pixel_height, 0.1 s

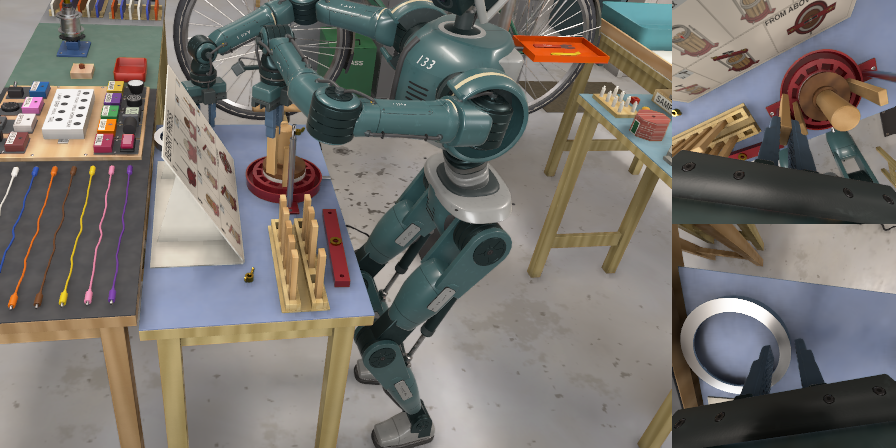R -281 827 1551, 0 100 0, 86 0 50, 28. L -78 682 1271, 0 100 -1, 47 0 88, 11. Base. Camera 872, 6 59 81, 100 -9 0

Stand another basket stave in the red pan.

R204122045 L275128185501487499489 B500500500
